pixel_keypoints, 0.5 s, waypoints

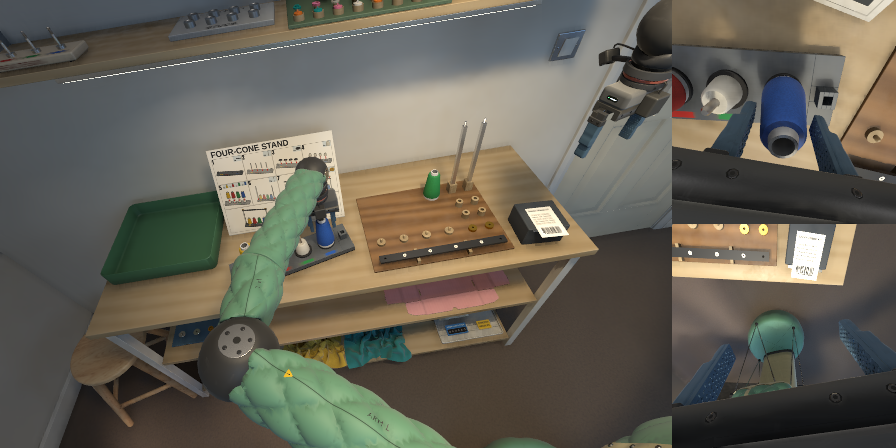R 540 -166 647, 11 66 75, 91 -36 19, 110. L -41 4 1003, 11 66 75, 97 -22 5, 57. Base. Camera 855, -11 -66 -75

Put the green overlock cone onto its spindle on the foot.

R802287499 L479437456 B500500500
